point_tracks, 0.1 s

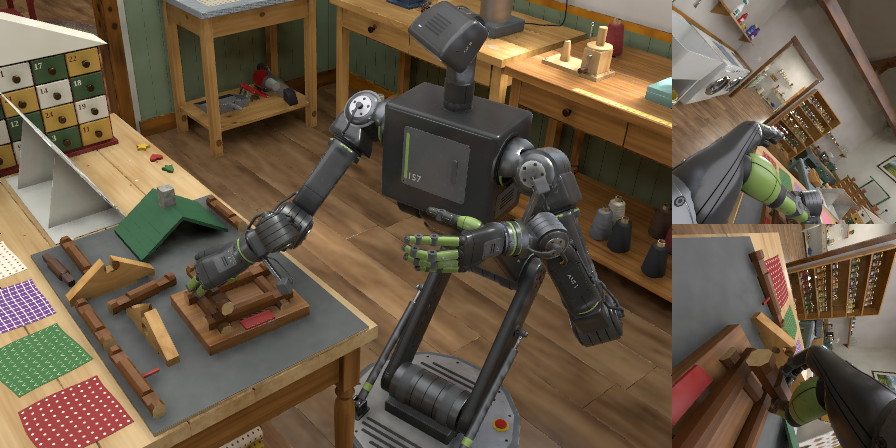R -266 132 1540, -35 36 86, -83 31 -47, 20, tips 15 28 124, 24 62 126, 7 63 125, -10 43 56, -22 42 51. L 148 5 1266, -91 -25 33, 42 -45 79, 96, tips 15 12 123, 21 -106 124, 4 -106 125, -13 -107 122, -28 -104 102. Base. Camera 1049, 0 -84 -54
0: (220.1, 268.3, 1.437)
1: (216.2, 282.7, 1.550)
2: (198.8, 289.4, 1.531)
3: (0.015, 0.028, 0.124)
4: (0.024, 0.062, 0.126)
5: (0.007, 0.063, 0.125)
6: (-0.010, 0.043, 0.056)
7: (-0.022, 0.042, 0.051)
10: (489.8, 244.3, 1.226)
11: (432.0, 211.1, 1.312)
12: (410.1, 241.8, 1.220)
13: (0.015, 0.012, 0.123)
14: (0.021, -0.106, 0.124)
15: (0.004, -0.106, 0.125)
16: (-0.013, -0.107, 0.122)
17: (-0.028, -0.104, 0.102)
base: (0.000, 0.000, 0.000)

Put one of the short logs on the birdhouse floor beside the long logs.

0: (220.1, 270.1, 1.441)
1: (212.7, 286.2, 1.550)
2: (201.5, 290.2, 1.538)
3: (0.018, 0.055, 0.115)
4: (0.022, 0.047, 0.121)
5: (0.005, 0.050, 0.120)
6: (-0.010, 0.043, 0.055)
7: (-0.021, 0.041, 0.051)
10: (489.9, 244.4, 1.226)
11: (432.1, 211.2, 1.312)
12: (410.2, 241.9, 1.220)
